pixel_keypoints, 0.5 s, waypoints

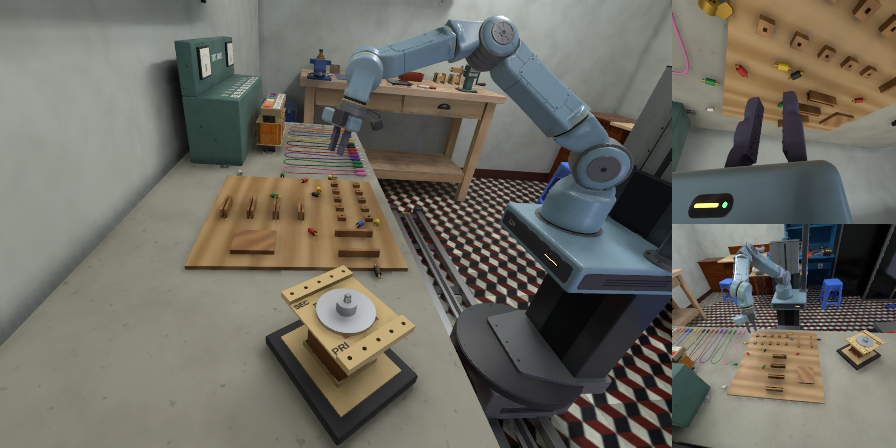R 9 -190 827, -31 88 35, 67 46 -58, 21. Base. Camera 377, 9 -86 -51

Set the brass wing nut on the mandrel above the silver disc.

R504345596493407602507411622
